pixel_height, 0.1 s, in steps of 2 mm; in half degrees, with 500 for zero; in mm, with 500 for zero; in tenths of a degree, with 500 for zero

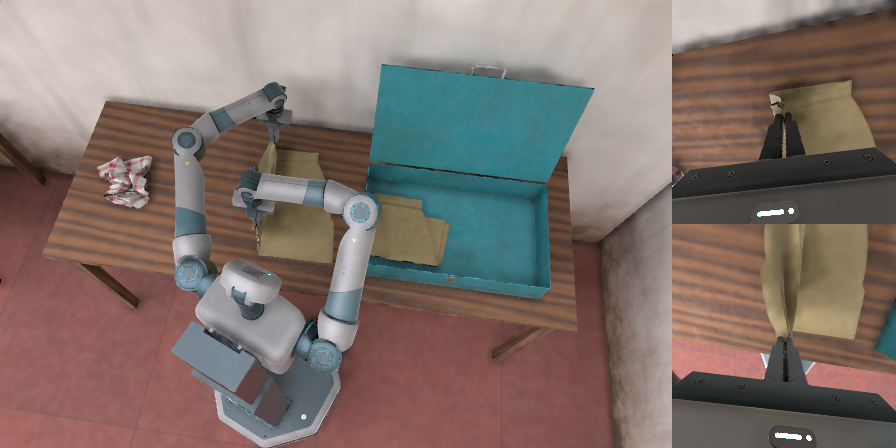R -255 1558 742, -6 100 2, 99 6 -14, 4. L -229 1663 1153, -10 99 1, 99 10 -14, 6. Base. Camera 2601, 1 91 42, 100 -1 0

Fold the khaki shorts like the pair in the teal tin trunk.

R269223516500500505496 L279138466502500508499 B500500500
